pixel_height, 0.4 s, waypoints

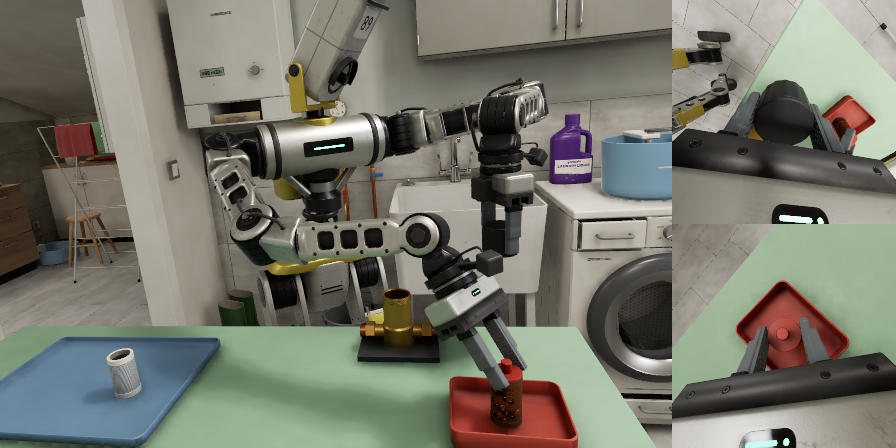R 192 362 529, 40 81 -43, -73 0 -68, 39. L 258 256 745, 0 100 1, 22 1 -98, 59. Base. Camera 443, -2 26 97, 100 9 0

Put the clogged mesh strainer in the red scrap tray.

R506372078500500500525 L499240187500500500489 B500500500
